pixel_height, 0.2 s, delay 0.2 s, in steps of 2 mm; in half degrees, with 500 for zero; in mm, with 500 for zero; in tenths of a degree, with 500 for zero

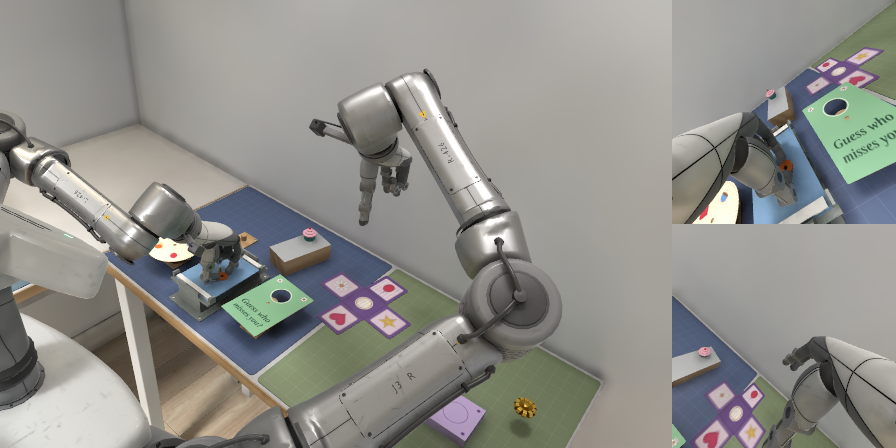R 112 524 834, 0 100 0, 53 0 85, 104, tips 9 -10 133, 26 112 135, 7 113 135, -11 44 71. L -180 741 860, 0 100 0, -65 0 -76, 6, tips 17 -35 122, 18 -68 124, 7 -48 73, -11 -45 65. Base. Camera 1614, 4 57 82, 100 -7 0

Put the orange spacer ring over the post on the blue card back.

R376201545500500500500t500500500i500500500r500500500 L220267446500500500494t500496499i500503499m500500500r500500500 B500500500
